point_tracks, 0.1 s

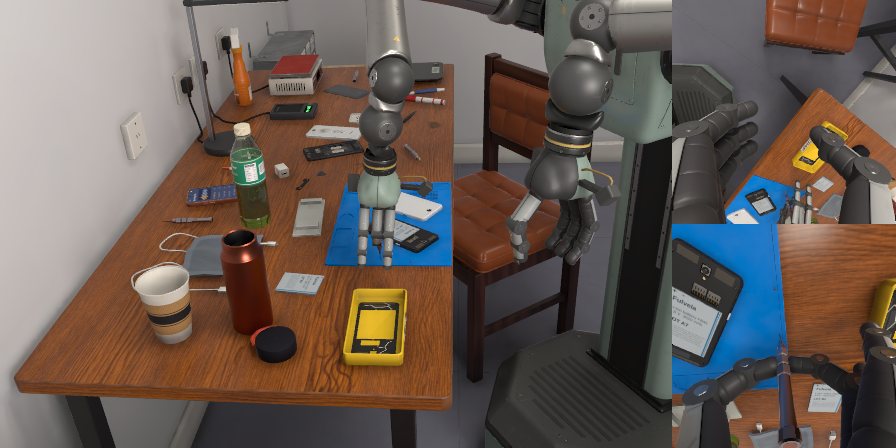R 80 27 1372, 1 86 51, -14 51 -85, 5, tips 0 -13 129, 23 81 144, 0 10 131, -23 81 144. L 289 35 1012, -8 90 42, -91 10 -40, 52, tips 0 36 145, 23 -34 146, 0 -34 146, -23 -34 146. Base. Camera 770, -8 -87 -49
0: (378.6, 181.1, 1.310)
1: (378.0, 234.0, 1.382)
2: (376.8, 240.9, 1.361)
3: (0.000, -0.013, 0.129)
4: (0.023, 0.081, 0.144)
5: (0.000, 0.010, 0.131)
6: (-0.023, 0.081, 0.144)
10: (560.1, 167.5, 0.961)
11: (520.6, 250.8, 0.997)
12: (561.9, 244.7, 1.026)
13: (0.000, 0.036, 0.145)
14: (0.023, -0.034, 0.146)
15: (0.000, -0.034, 0.146)
16: (-0.023, -0.034, 0.146)
base: (0.000, 0.000, 0.000)

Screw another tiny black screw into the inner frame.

0: (378.9, 180.9, 1.311)
1: (377.7, 234.6, 1.380)
2: (376.8, 240.1, 1.363)
3: (0.000, 0.009, 0.112)
4: (0.023, 0.082, 0.144)
5: (0.000, -0.024, 0.098)
6: (-0.023, 0.082, 0.144)
10: (560.0, 167.5, 0.961)
11: (520.7, 250.7, 0.998)
12: (561.9, 244.7, 1.027)
15: (0.000, -0.034, 0.147)
16: (-0.023, -0.034, 0.147)
